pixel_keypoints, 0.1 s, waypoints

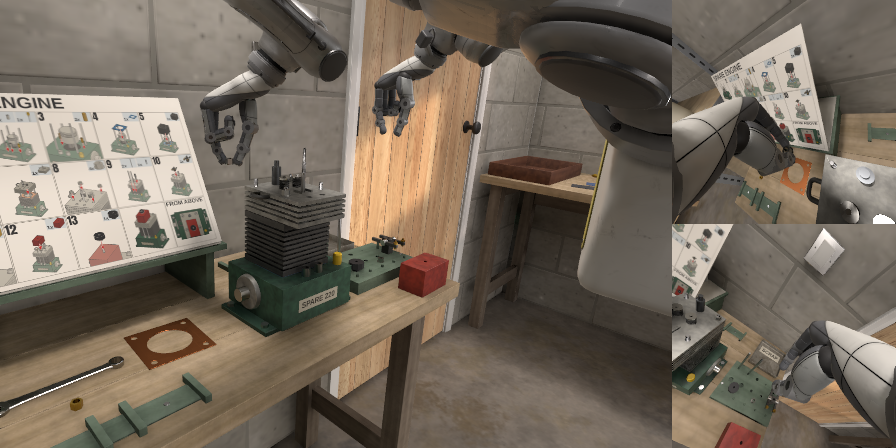R 113 -199 912, -6 96 29, -73 -24 64, 9, tips 16 32 134, 16 68 136, 7 47 80, -11 44 71. L -184 -117 762, -6 95 29, 100 7 -2, 2, tips 16 -38 134, 17 -64 135, 7 -48 72, -11 -45 64. Base. Camera 422, 6 -95 -29

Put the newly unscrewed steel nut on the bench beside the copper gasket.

R559264500557357502548354498t500500500i500500500m500500500r500500499 L372298450378412451369410454t499492498i501508497m500500498r500500499 B500499500
